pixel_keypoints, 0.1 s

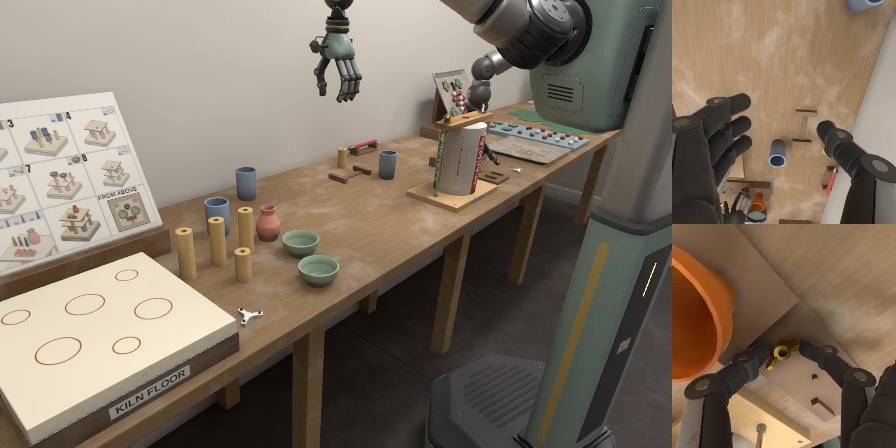R 451 -209 1642, -5 90 43, 99 -3 17, 28, tips 0 -24 145, 23 103 129, 0 22 146, -23 101 131. L -4 -346 1251, -5 90 43, -73 -32 60, 64, tips 0 42 146, 23 -39 147, 0 -40 147, -23 -39 147. Base. Camera 536, 5 -90 -44

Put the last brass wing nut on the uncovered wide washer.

R635358500623409501634409500t500500500i500500500m500500501r500502498 L500230500485299502510306498t500500500i500499500m500500500r500500500 B500500500
